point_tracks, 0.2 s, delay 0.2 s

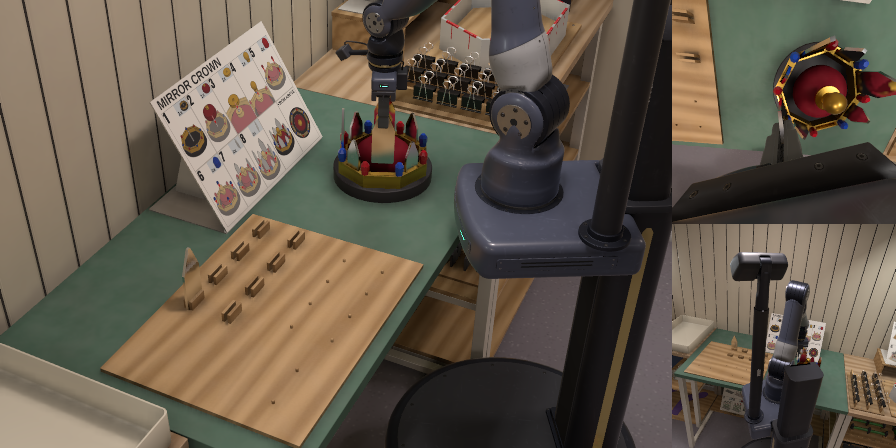R 95 -208 1879, 1 81 59, 7 -59 81, 4. Base. Camera 1119, -1 -81 -59
0: (383.7, 65.4, 1.808)
1: (382.2, 122.6, 1.869)
2: (382.6, 116.6, 1.888)
base: (0.000, 0.000, 0.000)

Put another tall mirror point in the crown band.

0: (383.4, 72.4, 1.814)
1: (382.0, 128.8, 1.876)
2: (382.3, 123.8, 1.892)
